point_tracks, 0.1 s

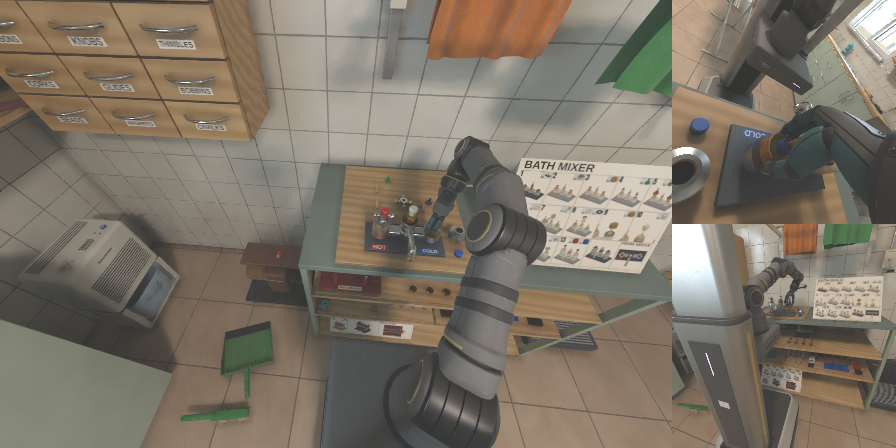R 286 6 710, 0 63 78, -63 61 -49, 34, tips 12 15 104, 17 62 105, 3 62 105. Base. Camera 1405, 0 -63 -77
0: (448.9, 195.4, 0.617)
1: (437.9, 219.6, 0.724)
2: (429.9, 231.0, 0.697)
3: (0.012, 0.015, 0.104)
4: (0.017, 0.062, 0.105)
5: (0.003, 0.062, 0.105)
base: (0.000, 0.000, 0.000)

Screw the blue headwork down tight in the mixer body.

0: (448.4, 195.1, 0.617)
1: (439.4, 223.2, 0.714)
2: (427.8, 226.9, 0.706)
3: (0.015, 0.043, 0.096)
4: (0.018, 0.044, 0.101)
5: (0.003, 0.052, 0.103)
